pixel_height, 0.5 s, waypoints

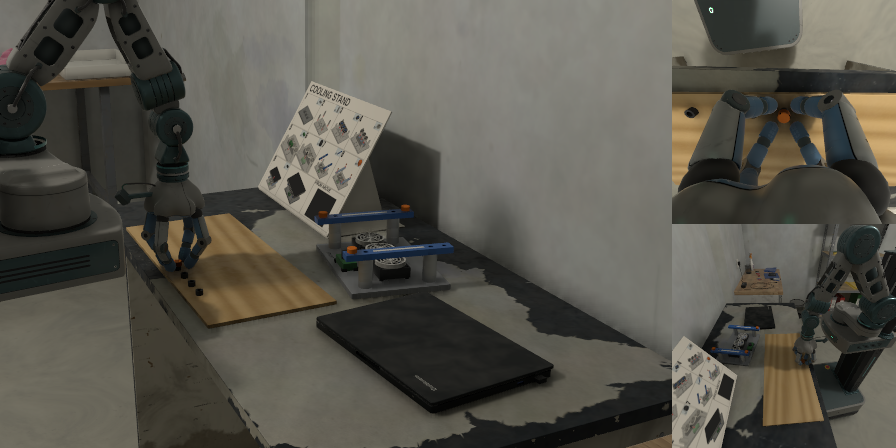R -300 610 1610, 0 100 0, 32 1 95, 32, tips 0 -25 157, 26 0 158, 0 25 157, -25 0 157. Base. Camera 641, 0 32 95, 100 -1 0

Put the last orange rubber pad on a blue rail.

R176257031500500500469t500515497i481500495m500481495r518500496 B500500500
